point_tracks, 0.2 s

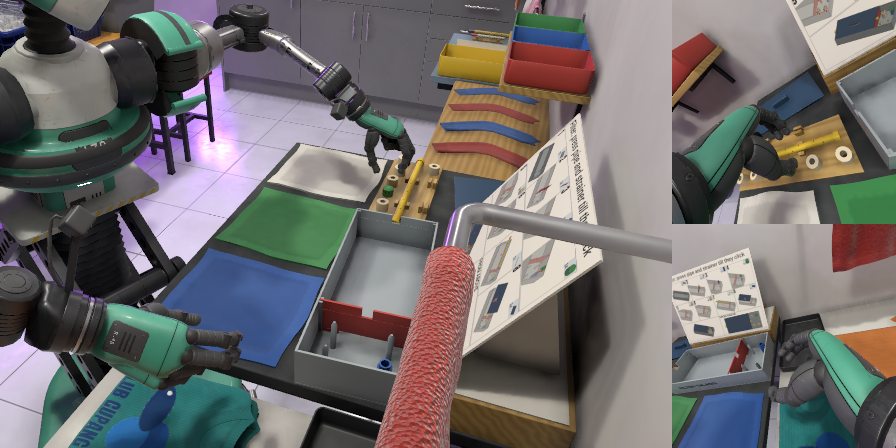R -153 132 648, 40 15 90, 83 35 -43, 50, tips 15 14 125, 24 79 126, 6 79 125, -10 40 66, -21 39 60. L 116 -125 1156, 11 83 55, -99 4 13, 38, tips 15 -21 125, 24 -73 126, 6 -73 125, -10 -40 66, -21 -39 59. Base. Camera 664, 4 -82 -57
0: (137.8, 334.7, 0.539)
1: (189.7, 318.5, 0.663)
2: (231.8, 343.4, 0.633)
3: (0.015, 0.014, 0.125)
4: (0.024, 0.079, 0.126)
5: (0.006, 0.079, 0.125)
6: (-0.010, 0.040, 0.066)
7: (-0.021, 0.039, 0.060)
10: (384.8, 114.1, 1.090)
11: (374.7, 166.6, 1.160)
12: (401.1, 165.1, 1.152)
13: (0.015, -0.021, 0.125)
14: (0.024, -0.073, 0.126)
15: (0.006, -0.073, 0.125)
16: (-0.010, -0.040, 0.066)
17: (-0.021, -0.039, 0.059)
base: (0.000, 0.000, 0.000)

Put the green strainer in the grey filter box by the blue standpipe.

0: (138.0, 335.2, 0.539)
1: (189.8, 318.9, 0.663)
2: (231.9, 343.8, 0.633)
3: (0.015, 0.013, 0.124)
4: (0.023, 0.079, 0.126)
5: (0.007, 0.079, 0.125)
10: (386.5, 112.9, 1.135)
11: (376.7, 163.5, 1.205)
12: (402.1, 161.8, 1.198)
14: (0.023, -0.073, 0.125)
15: (0.006, -0.074, 0.125)
